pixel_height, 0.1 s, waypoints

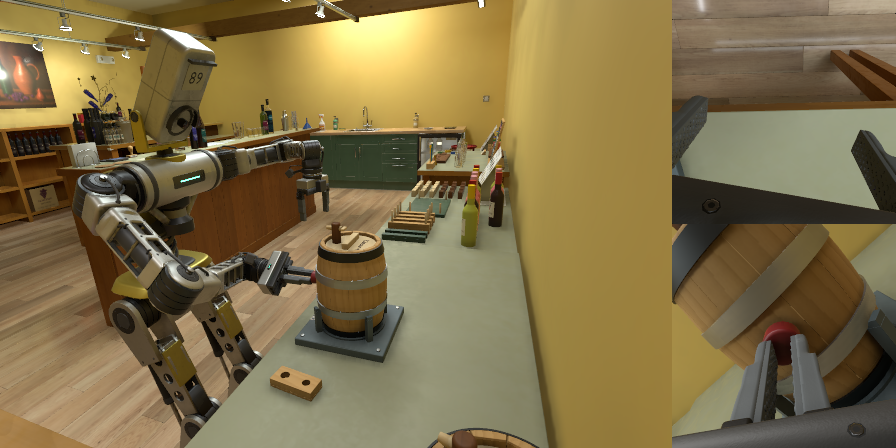R -92 424 878, 93 0 -37, -32 51 -80, 13. L -89 350 1219, 0 100 0, 59 0 81, 110. Base. Camera 554, -2 31 95, 100 5 0

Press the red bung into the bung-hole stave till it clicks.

R312277130500501501500 L315212203500501500500 B500500500
